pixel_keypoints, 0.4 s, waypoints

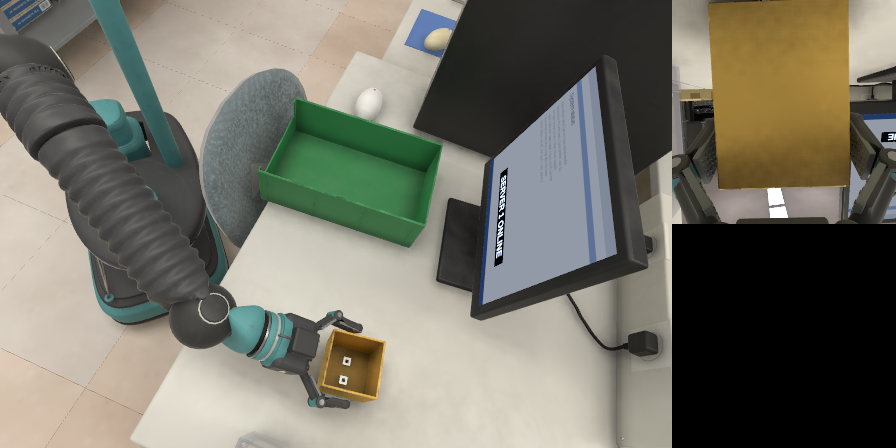R 24 212 550, 80 43 42, 20 -85 48, 94. Camera 1357, 12 -46 -88

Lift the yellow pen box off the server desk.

R446674500508760508520661492
